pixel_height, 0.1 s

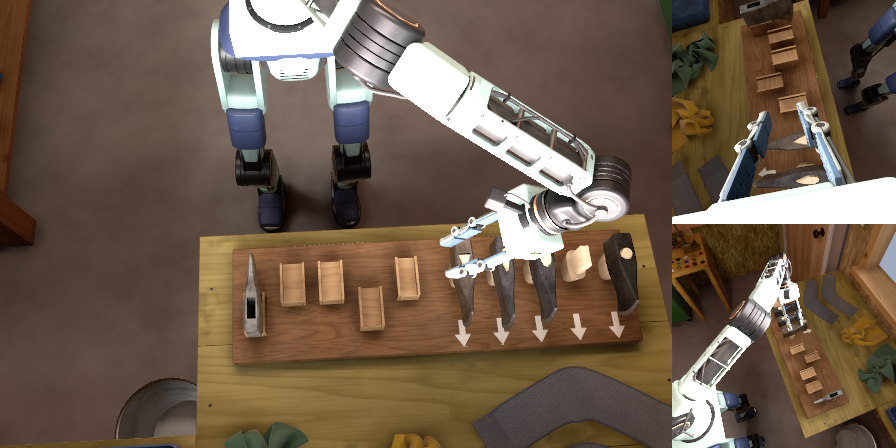R 195 1040 331, -55 83 -6, -11 0 99, 42. Base. Camera 1262, 0 94 35, 100 0 0

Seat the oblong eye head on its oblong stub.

R429257223500529495500 B500500500
